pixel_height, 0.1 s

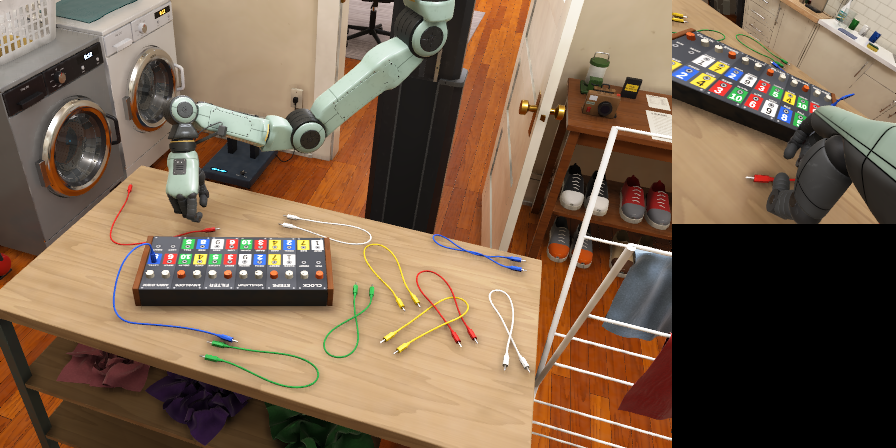R -291 927 1243, 19 97 12, -9 14 -99, 13, tips 23 34 128, 24 78 130, 8 52 90, -14 48 79. Base. Camera 993, 4 60 80, 100 -6 0

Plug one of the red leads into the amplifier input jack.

R198212067483477504501t500499501i500500500m500500500r500500500
